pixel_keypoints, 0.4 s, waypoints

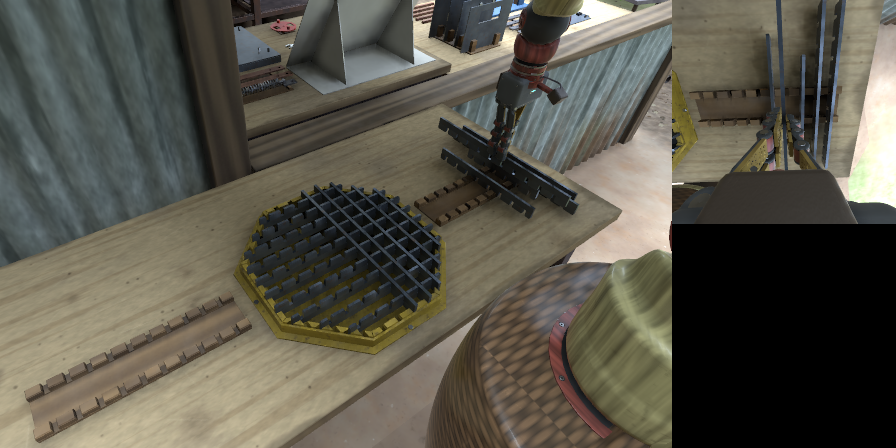R 368 -170 999, -3 72 70, 81 -39 43, 5. Base. Camera 662, 3 -72 -69

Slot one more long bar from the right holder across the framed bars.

R628329401611410411618404409 B500500500
